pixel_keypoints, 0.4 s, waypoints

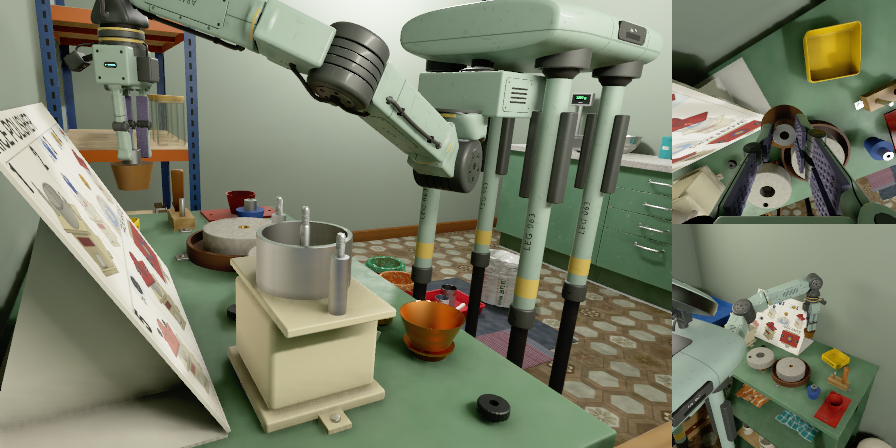R -325 -122 721, -4 96 26, 2 -26 97, 26. Base. Camera 1135, 5 -96 -26

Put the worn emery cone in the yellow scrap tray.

R259333661256434666272430644 B500500500
